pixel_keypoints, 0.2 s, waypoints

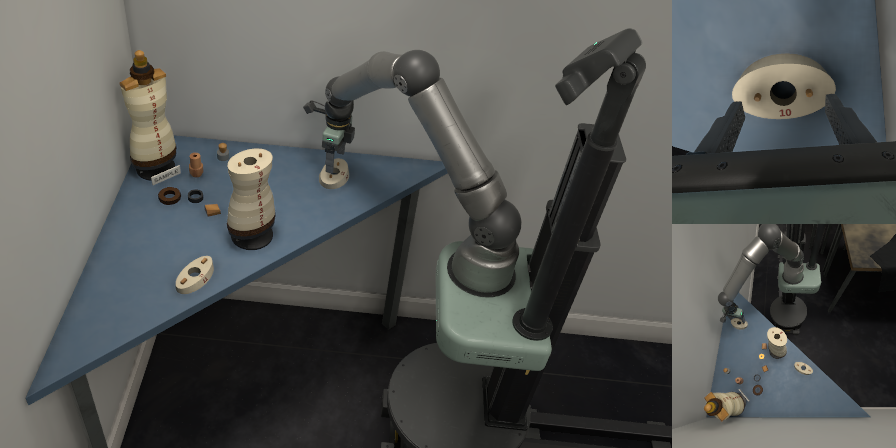R -2 -181 2073, -6 72 69, 35 -63 69, 81. Base. Camera 1364, 6 -72 -69

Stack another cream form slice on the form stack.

R501351500492419500505387500 B500500500
